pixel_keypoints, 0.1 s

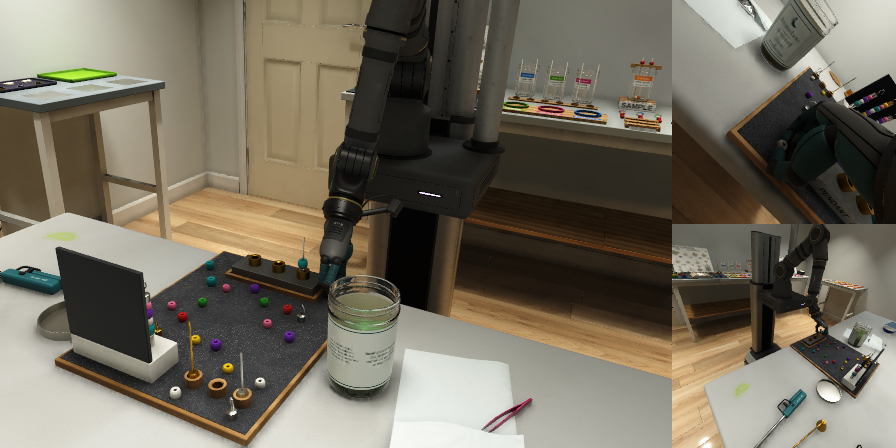R -3 109 885, -6 93 35, -35 31 -88, 4, tips 15 27 90, 15 50 92, 6 36 62. Base. Camera 1201, 4 -92 -40

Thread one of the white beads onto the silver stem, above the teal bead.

R502495501499596498495603503t500499499i500498499m500500497 B500500500
